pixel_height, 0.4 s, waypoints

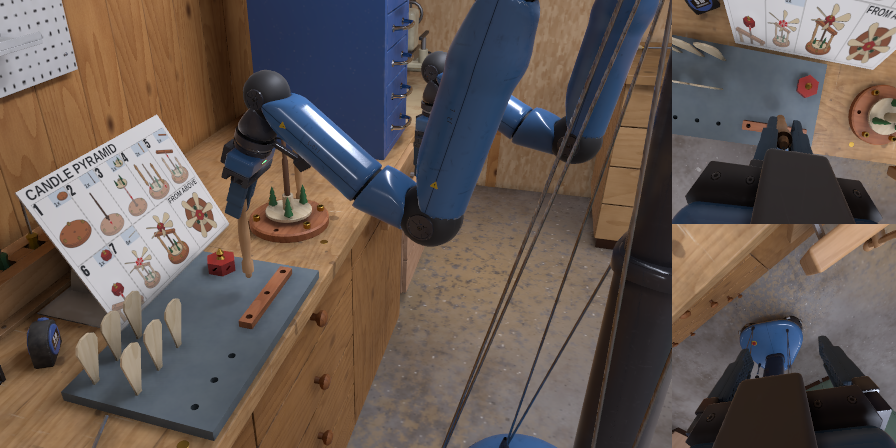R 211 561 1288, 0 100 0, 68 0 74, 94. L -190 486 957, -32 94 11, 34 0 94, 21. Base. Camera 692, -1 48 88, 100 3 0

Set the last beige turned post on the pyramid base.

R433164132 L256171209501517500480 B500500500
